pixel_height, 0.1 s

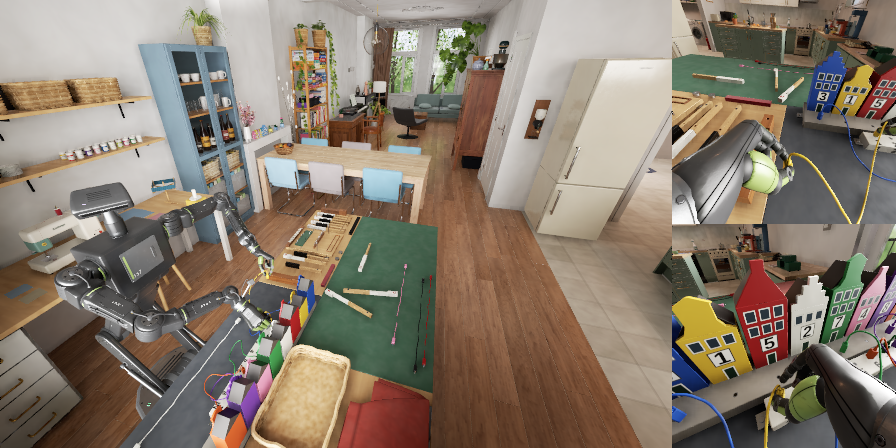R -308 1009 864, 51 80 32, 52 1 -85, 10, tips 15 29 124, 15 64 125, 6 43 74, -10 40 66, -21 39 60. L -383 977 1156, 7 77 -63, -99 -1 -12, 0, tips 15 -37 123, 16 -60 125, 7 -45 63, -10 -43 56, -22 -42 51. Base. Camera 1077, -1 51 86, 100 2 0

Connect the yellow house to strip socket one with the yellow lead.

R270320070500500500499t500500500i500500500m500500500r500500500l500500500 L266272100500500500499t501491497i502510496m500500500r500500500l500500500 B500500500
